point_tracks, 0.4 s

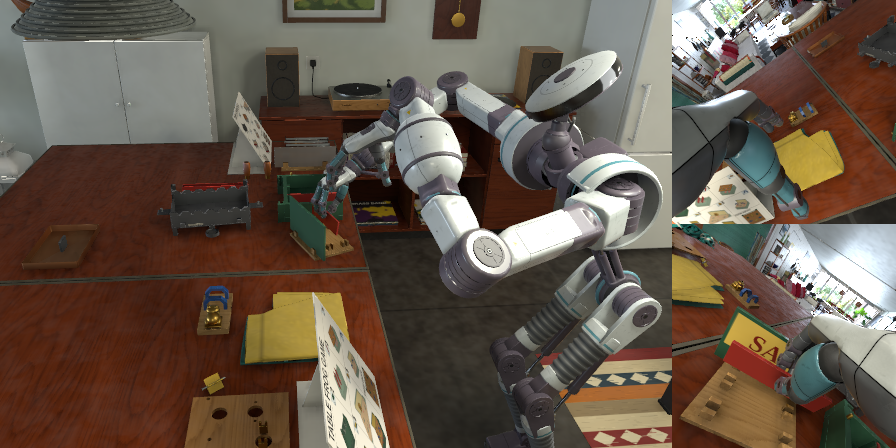R -37 -40 1974, -29 91 31, -83 -7 -56, 1, tips 22 47 153, 33 69 154, 9 69 154. L 61 -110 1477, -1 89 46, 99 -5 13, 119, tips 22 14 152, 30 -130 154, 6 -130 154. Base. Camera 1069, 1 -88 -47
0: (334.4, 179.1, 1.936)
1: (327.0, 211.6, 1.980)
2: (321.8, 211.1, 1.968)
3: (0.022, 0.047, 0.153)
4: (0.033, 0.069, 0.154)
5: (0.009, 0.069, 0.154)
10: (360.3, 136.3, 1.421)
11: (385.0, 179.4, 1.486)
12: (332.1, 181.8, 1.468)
13: (0.022, 0.014, 0.152)
14: (0.030, -0.130, 0.154)
15: (0.006, -0.130, 0.154)
base: (0.000, 0.000, 0.000)

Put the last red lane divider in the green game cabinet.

0: (337.4, 170.9, 1.928)
1: (329.9, 203.7, 1.972)
2: (325.1, 203.3, 1.961)
3: (0.024, 0.060, 0.149)
4: (0.033, 0.064, 0.153)
5: (0.008, 0.064, 0.152)
10: (360.2, 136.2, 1.422)
11: (384.9, 179.4, 1.487)
12: (332.0, 181.7, 1.468)
